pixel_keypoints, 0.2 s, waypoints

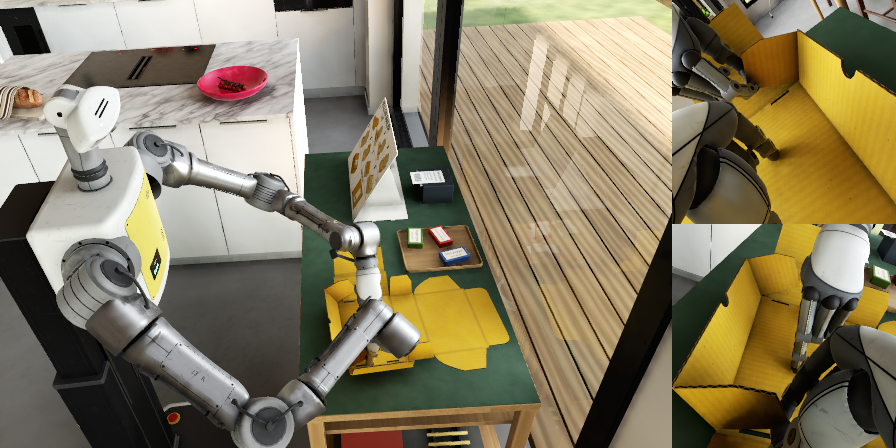R 82 336 1364, -24 78 57, 10 -57 82, 0, tips 18 40 121, 20 58 124, 7 49 68, -11 46 60. L 83 263 1499, 6 79 60, -12 -60 79, 72, tips 9 10 133, 16 -110 135, 7 -47 81, -11 -44 71. Base. Camera 1967, -5 -79 -61

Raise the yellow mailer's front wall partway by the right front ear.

R545648501531702498532690503t499496500i499505500m500499500r500499501 L527598507525628503529659512t502489503i503512503m500500500r500500500
